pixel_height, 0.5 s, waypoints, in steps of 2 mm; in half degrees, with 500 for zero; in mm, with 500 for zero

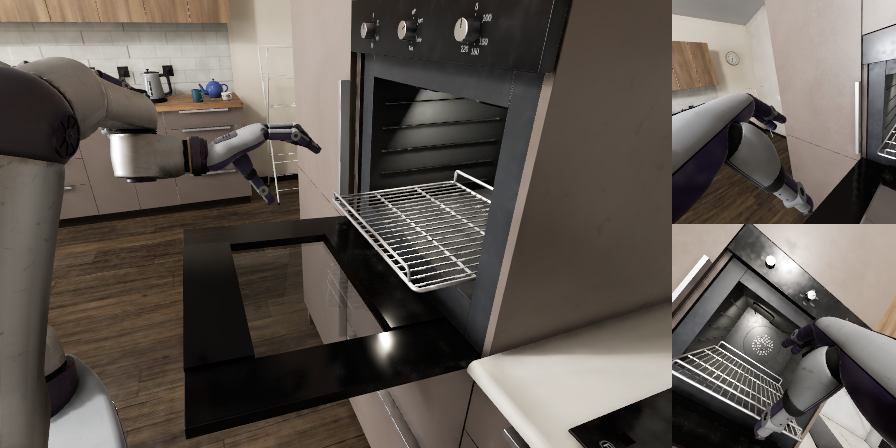R -88 233 689, 70 66 26, 62 -75 22, 106, tips 16 -12 136, 28 115 137, 6 116 138, -18 116 134. L -420 157 799, 59 74 34, -9 47 -88, 106, tips 17 12 136, 28 -115 137, 5 -116 138, -18 -116 134. Camera 1396, 0 45 90, 100 0 0

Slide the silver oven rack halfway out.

done
